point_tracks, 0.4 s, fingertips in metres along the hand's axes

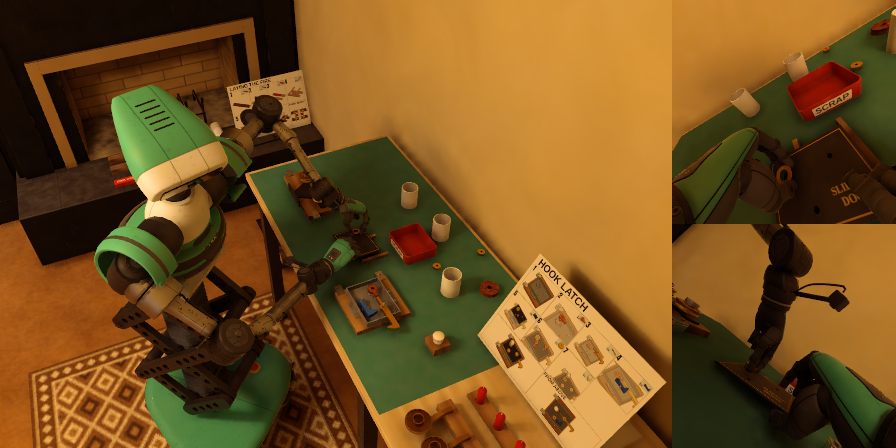R 48 89 1908, 50 13 86, 43 -90 -12, 20, tips 15 22 124, 15 71 125, 6 43 74, -10 40 66, -21 40 59. L 69 24 1988, 7 81 58, -87 33 -36, 17, tips 14 -29 124, 23 -59 125, 6 -64 125, -11 -43 56, -22 -42 51. Base. Camera 1389, -3 -74 -68
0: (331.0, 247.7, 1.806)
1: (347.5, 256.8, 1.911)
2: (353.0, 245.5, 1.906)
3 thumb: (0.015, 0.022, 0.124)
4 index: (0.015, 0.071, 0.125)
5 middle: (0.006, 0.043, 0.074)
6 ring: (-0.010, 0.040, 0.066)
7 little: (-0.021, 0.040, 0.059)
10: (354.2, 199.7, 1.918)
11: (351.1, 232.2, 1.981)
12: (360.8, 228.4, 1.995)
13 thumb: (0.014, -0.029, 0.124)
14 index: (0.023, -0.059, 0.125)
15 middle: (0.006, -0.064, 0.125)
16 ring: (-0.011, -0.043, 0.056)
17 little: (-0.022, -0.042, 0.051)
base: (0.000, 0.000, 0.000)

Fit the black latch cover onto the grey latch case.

0: (331.6, 247.3, 1.805)
1: (348.1, 256.5, 1.910)
2: (353.7, 245.0, 1.906)
4 index: (0.015, 0.072, 0.125)
5 middle: (0.006, 0.043, 0.073)
7 little: (-0.022, 0.040, 0.059)
10: (354.1, 199.6, 1.917)
11: (352.9, 231.3, 1.982)
12: (358.8, 229.0, 1.990)
13 thumb: (0.016, -0.057, 0.113)
14 index: (0.021, -0.048, 0.121)
15 middle: (0.005, -0.047, 0.117)
